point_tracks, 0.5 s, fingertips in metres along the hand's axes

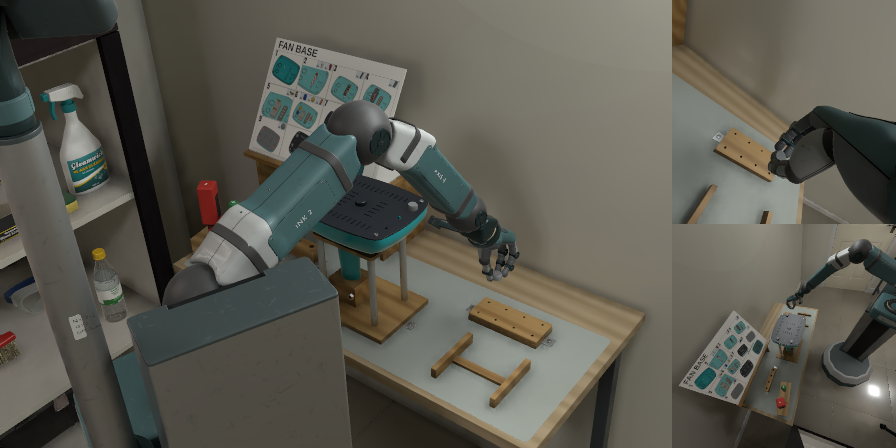R 328 98 1670, 8 84 54, 75 -41 52, 15, tips 16 32 124, 21 61 125, 4 61 125. Base. Camera 1194, -7 -84 -54
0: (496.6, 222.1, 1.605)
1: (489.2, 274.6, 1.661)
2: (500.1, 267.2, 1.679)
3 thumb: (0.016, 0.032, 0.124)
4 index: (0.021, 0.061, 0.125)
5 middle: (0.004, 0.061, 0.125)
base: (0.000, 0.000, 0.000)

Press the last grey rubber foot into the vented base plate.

0: (451.3, 185.4, 1.580)
1: (447.9, 238.7, 1.639)
2: (453.7, 234.2, 1.651)
3 thumb: (0.016, 0.042, 0.121)
4 index: (0.021, 0.056, 0.124)
5 middle: (0.004, 0.058, 0.124)
